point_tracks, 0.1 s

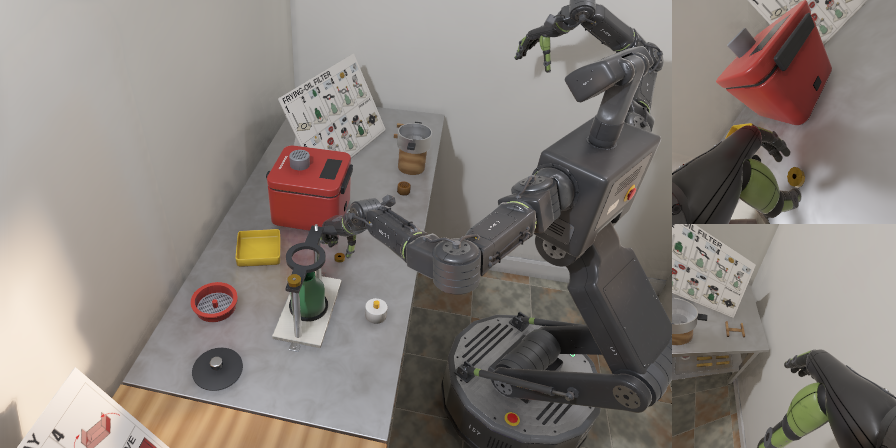R 612 -503 1683, 0 77 64, -54 -54 64, 96, tips 15 -12 123, 21 106 124, 4 106 125, -13 107 122, -28 104 102. L 12 64 1477, -1 76 65, 67 49 -56, 46, tips 15 -16 124, 24 -77 125, 6 -77 125, -10 -40 66, -21 -39 60. Base. Camera 1049, 0 -76 -65
0: (541.3, 22.3, 1.606)
1: (546.8, 67.7, 1.646)
2: (517.7, 54.8, 1.720)
3: (0.015, -0.012, 0.123)
4: (0.021, 0.106, 0.124)
5: (0.004, 0.106, 0.125)
6: (-0.013, 0.107, 0.122)
7: (-0.028, 0.104, 0.102)
10: (340.0, 212.7, 1.399)
11: (347.7, 252.9, 1.458)
12: (331.4, 240.4, 1.495)
13: (0.015, -0.016, 0.124)
14: (0.024, -0.077, 0.125)
15: (0.006, -0.077, 0.125)
16: (-0.010, -0.040, 0.066)
17: (-0.021, -0.039, 0.060)
base: (0.000, 0.000, 0.000)

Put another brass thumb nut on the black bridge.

0: (541.3, 22.3, 1.606)
1: (546.7, 67.7, 1.646)
2: (517.7, 54.8, 1.720)
10: (340.0, 219.3, 1.411)
11: (347.6, 258.9, 1.471)
12: (331.5, 246.4, 1.508)
16: (-0.010, -0.040, 0.065)
